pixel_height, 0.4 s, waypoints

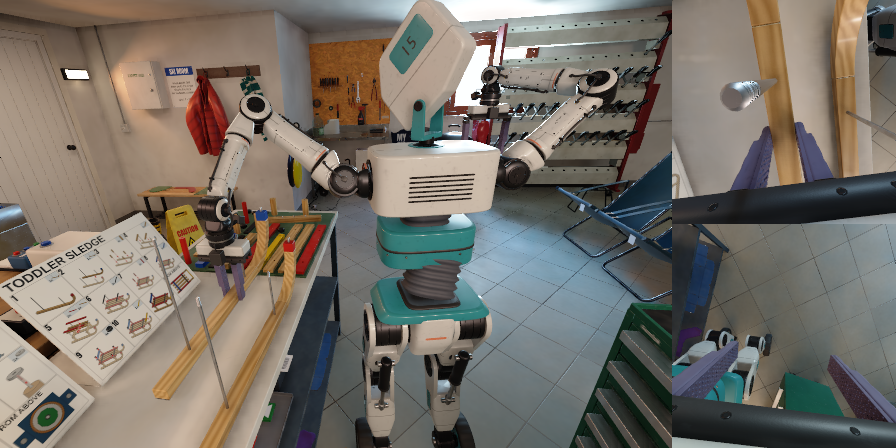R 535 235 1154, 0 100 0, 100 0 6, 128. L -309 513 709, 1 100 2, 99 0 -16, 32. Base. Camera 602, -2 40 92, 100 4 0

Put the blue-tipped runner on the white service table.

R481151366 L204294111500500500469
